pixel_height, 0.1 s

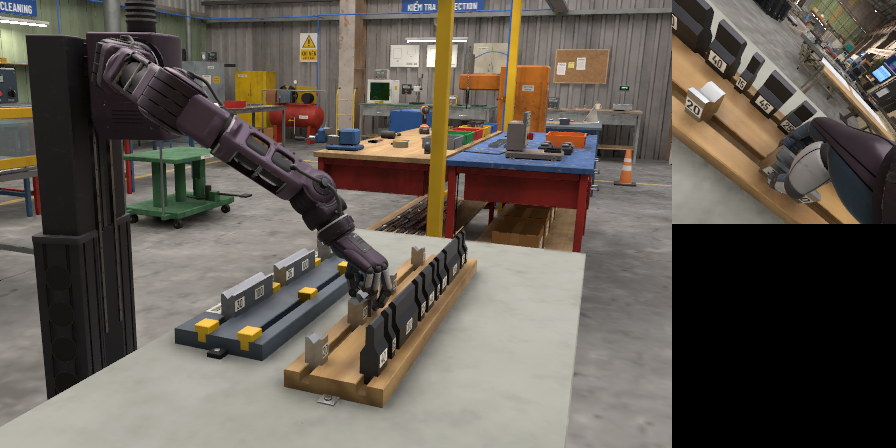R 58 356 999, -1 100 0, 92 1 -38, 21, tips 13 22 104, 20 55 106, 5 56 105, -8 34 52, -17 33 47. Base. Camera 404, 0 22 98, 100 -2 0

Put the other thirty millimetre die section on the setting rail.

R366297053500500500485t502521493i498486495m500490496r500500499l501500499 B500500500
